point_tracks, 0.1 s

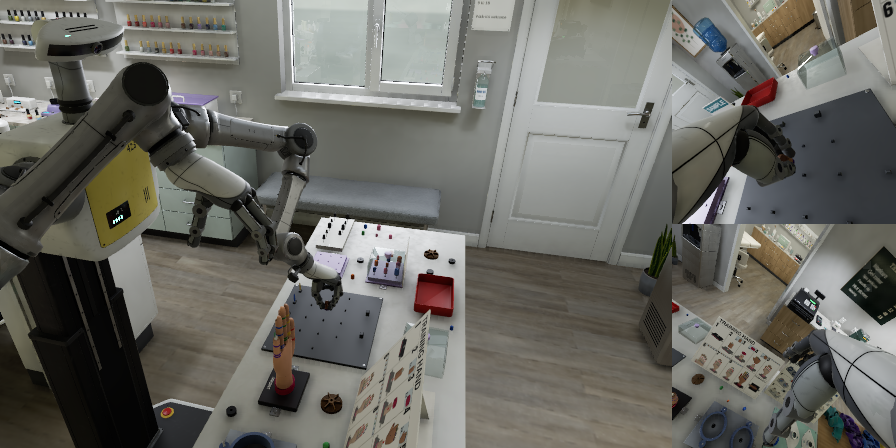R -159 29 716, -1 87 49, 97 13 -20, 104, tips 9 -10 133, 25 112 135, 7 113 135, -11 113 131. L -28 238 1385, -1 87 49, -98 9 -18, 6, tips 17 -39 134, 26 -59 135, 6 -63 136, -11 -45 64. Base. Camera 951, 1 -87 -49
0: (223.0, 169.0, 0.657)
1: (194.4, 236.3, 0.728)
2: (269.2, 247.4, 0.703)
3: (0.009, -0.010, 0.133)
4: (0.025, 0.112, 0.135)
5: (0.007, 0.113, 0.135)
6: (-0.011, 0.113, 0.131)
10: (325.7, 270.0, 1.326)
11: (321.3, 303.8, 1.383)
12: (329.9, 302.7, 1.388)
13: (0.017, -0.039, 0.134)
14: (0.026, -0.059, 0.135)
15: (0.006, -0.063, 0.136)
16: (-0.011, -0.045, 0.064)
base: (0.000, 0.000, 0.000)

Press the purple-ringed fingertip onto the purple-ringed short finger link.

0: (222.8, 169.1, 0.657)
1: (194.4, 236.3, 0.728)
2: (269.2, 247.4, 0.703)
10: (320.0, 267.1, 1.275)
11: (316.8, 301.7, 1.334)
12: (323.8, 301.2, 1.336)
13: (0.017, -0.046, 0.132)
14: (0.025, -0.057, 0.134)
15: (0.007, -0.059, 0.134)
16: (-0.011, -0.046, 0.063)
